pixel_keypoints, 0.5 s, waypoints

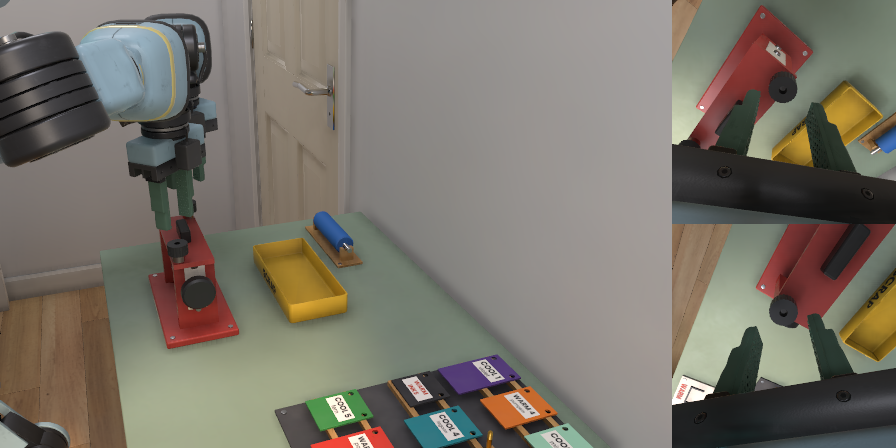R -230 -14 960, 0 91 42, 42 -38 83, 42. L -248 -77 1107, -1 91 40, 68 -29 67, 42. Base. Camera 1381, 0 -91 -41

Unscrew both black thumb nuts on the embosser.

R333410521328538520355513518 L344361514366457514335472516 B500500500
